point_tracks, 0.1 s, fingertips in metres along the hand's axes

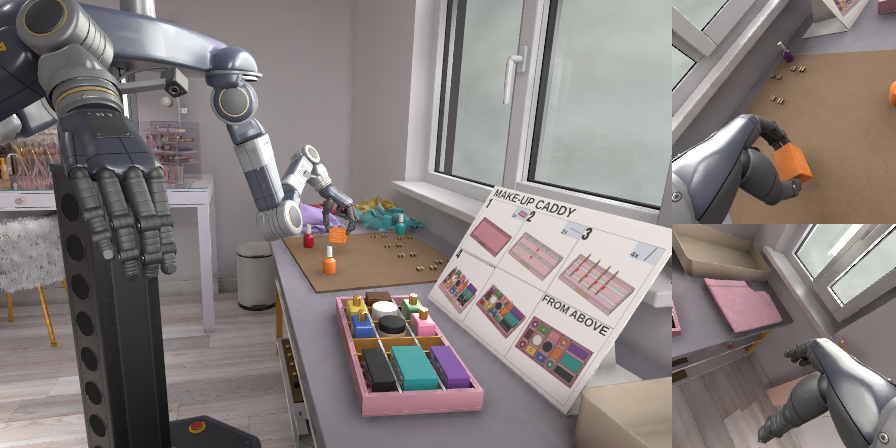R -199 24 430, -2 97 24, 68 19 -70, 96, tips 15 -12 123, 21 106 124, 4 106 125, -13 107 122, -28 104 102. L 9 16 1311, -3 97 23, -98 -7 19, 45, tips 15 -15 124, 24 -76 125, 6 -76 125, -10 -40 59, -21 -40 54. Base. Camera 1143, 2 -97 -24
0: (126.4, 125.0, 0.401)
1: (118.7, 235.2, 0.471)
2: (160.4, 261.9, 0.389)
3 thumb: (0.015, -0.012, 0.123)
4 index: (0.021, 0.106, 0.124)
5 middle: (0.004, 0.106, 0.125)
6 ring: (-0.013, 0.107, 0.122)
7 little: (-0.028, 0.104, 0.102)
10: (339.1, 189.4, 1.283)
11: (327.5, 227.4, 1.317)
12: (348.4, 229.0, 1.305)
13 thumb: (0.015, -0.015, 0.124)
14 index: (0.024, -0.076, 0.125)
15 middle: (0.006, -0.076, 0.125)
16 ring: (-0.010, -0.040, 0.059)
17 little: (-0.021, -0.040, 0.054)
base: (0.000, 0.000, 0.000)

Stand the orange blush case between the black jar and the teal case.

0: (126.0, 125.2, 0.401)
1: (118.4, 235.6, 0.471)
2: (160.1, 262.4, 0.389)
10: (343.9, 185.5, 1.231)
11: (334.1, 225.4, 1.263)
12: (351.0, 226.6, 1.255)
13 thumb: (0.015, -0.025, 0.123)
14 index: (0.024, -0.070, 0.124)
15 middle: (0.006, -0.071, 0.124)
16 ring: (-0.010, -0.040, 0.058)
17 little: (-0.021, -0.041, 0.052)
